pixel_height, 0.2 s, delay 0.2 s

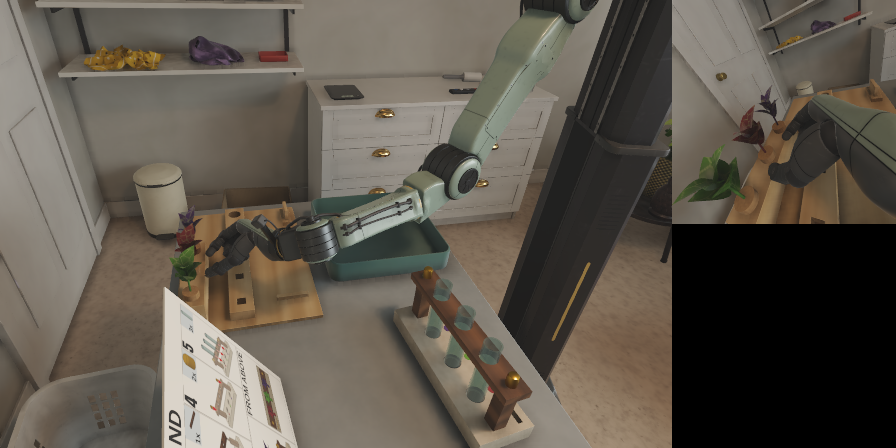R -244 581 710, -81 56 -19, -23 0 97, 29, tips 20 23 148, 20 89 150, 8 52 89, -13 48 80. Base. Camera 671, 2 56 83, 100 -3 0

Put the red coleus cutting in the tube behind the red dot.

R200263084500500500501t499500500i500500500m499500500r500499500 B500500500
